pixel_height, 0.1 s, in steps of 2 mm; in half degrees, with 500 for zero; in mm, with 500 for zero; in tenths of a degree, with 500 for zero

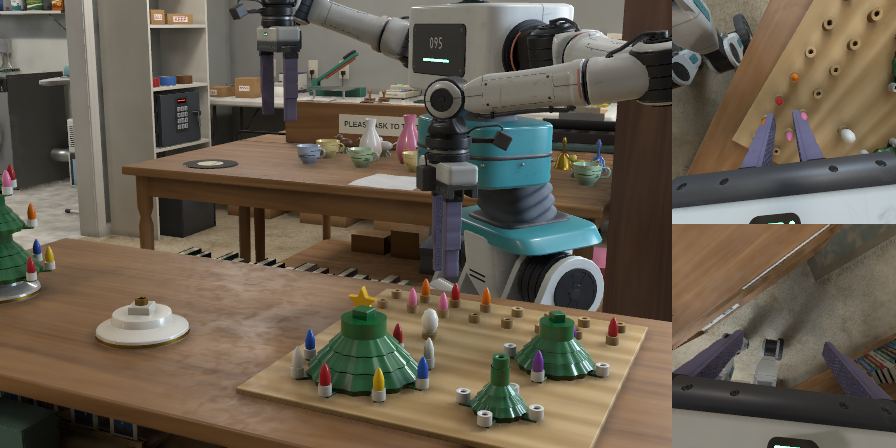R -114 171 1728, 0 100 0, -38 0 93, 128. L 169 366 1287, 1 100 -1, 24 -1 -97, 28. Base. Camera 1203, 0 23 97, 100 0 0

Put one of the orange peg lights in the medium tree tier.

R278111516500500500500 L429265415501512500500 B500500500
